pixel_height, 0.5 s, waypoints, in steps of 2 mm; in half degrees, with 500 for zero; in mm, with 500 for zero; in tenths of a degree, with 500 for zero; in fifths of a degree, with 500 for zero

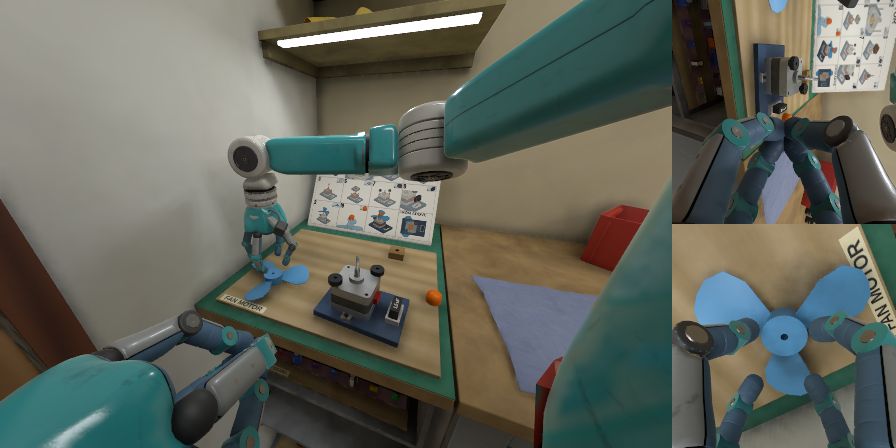R -139 266 409, 1 100 0, -98 1 19, 49, tips 0 -31 123, 32 0 123, 0 31 123, -32 0 123. L -65 154 107, 22 46 86, -54 -67 50, 3, tips 0 8 122, 7 0 122, 0 -8 123, -7 0 122. Base. Head -44 24. Camera 1232, 0 41 91, 100 0 0

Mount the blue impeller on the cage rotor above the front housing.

R272270468501500501501t500499500i500500500m500500500r500500500 L245357539500500500497t500498499i497500498m500504498r503500498 B500500500 E500500
